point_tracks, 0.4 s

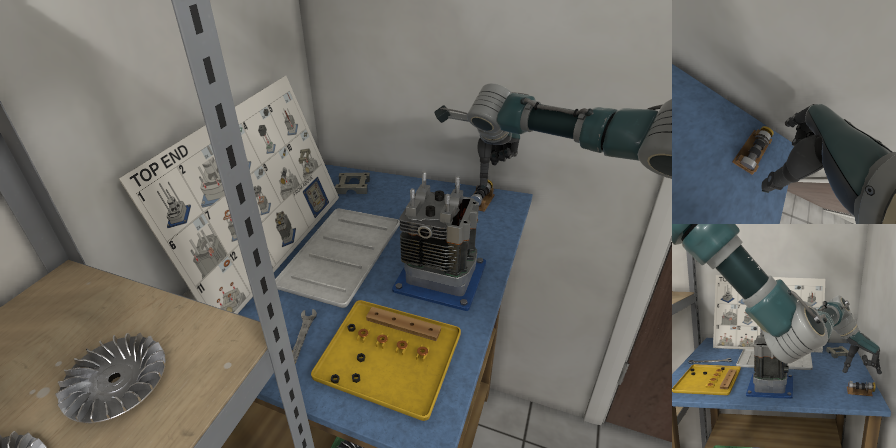R 357 -124 1096, 13 81 57, 46 -56 69, 66, tips 15 -10 124, 15 99 126, 6 44 74, -10 40 66, -21 39 59. Base. Camera 1443, -10 -82 -57
0: (491.9, 121.0, 1.027)
1: (484.4, 178.5, 1.066)
2: (493.0, 160.7, 1.125)
3: (0.015, -0.010, 0.124)
4: (0.015, 0.099, 0.126)
5: (0.006, 0.044, 0.074)
6: (-0.010, 0.040, 0.066)
7: (-0.021, 0.039, 0.059)
base: (0.000, 0.000, 0.000)

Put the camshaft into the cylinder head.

0: (492.5, 125.4, 1.039)
1: (483.6, 182.1, 1.078)
2: (494.6, 164.8, 1.136)
3: (0.016, -0.010, 0.123)
4: (0.015, 0.103, 0.124)
5: (0.006, 0.044, 0.075)
7: (-0.021, 0.039, 0.060)
